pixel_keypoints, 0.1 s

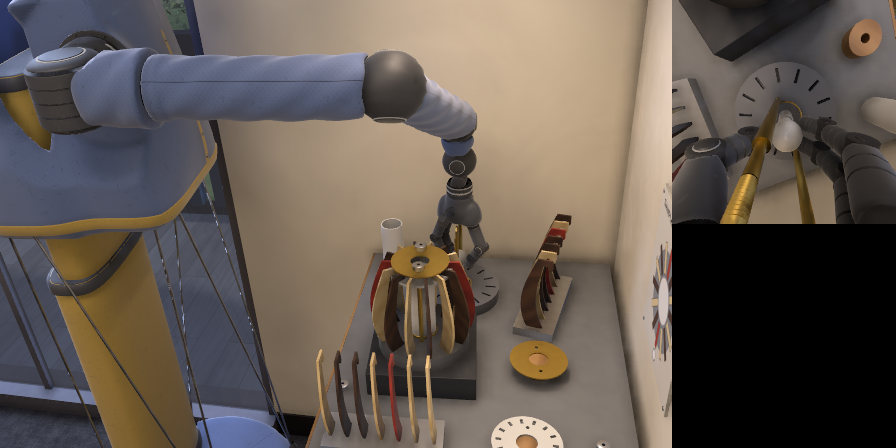R 306 82 1699, 10 86 50, -74 -28 62, 32, tips 0 -27 176, 15 28 178, -15 26 178. Base. Camera 1071, -10 -86 -51

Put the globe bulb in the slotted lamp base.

R622485500631551504614545497t500500500i500500500m500500500 B500500500
